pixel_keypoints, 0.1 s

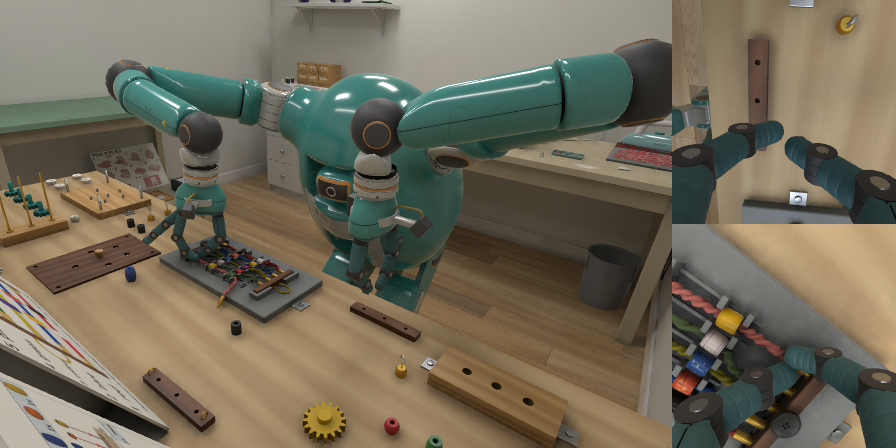R -263 57 817, -13 91 39, -99 -10 -10, 39, tips 0 0 142, 12 9 144, -12 104 128. L 52 87 634, -1 88 47, -61 37 -70, 48, tips 0 9 145, 12 -9 146, -12 -103 128. Base. Camera 434, 4 -91 -42

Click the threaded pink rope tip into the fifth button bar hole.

R363455503373542502351539504t500520484i500485494m500500500 L536478501520601498545568503t500500500i500500500m500500500 B500500500
